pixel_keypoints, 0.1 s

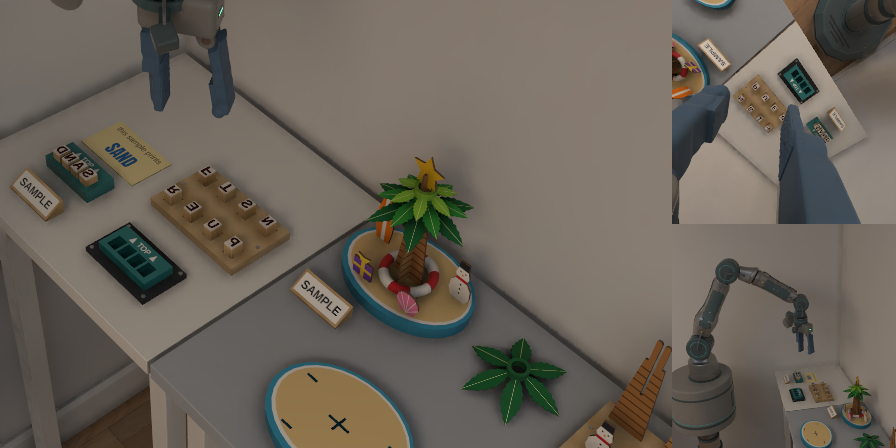R -188 -143 1245, -9 70 71, -98 -19 6, 54. Camera 1928, 9 -69 -71

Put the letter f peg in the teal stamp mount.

R342160549372290551315288542
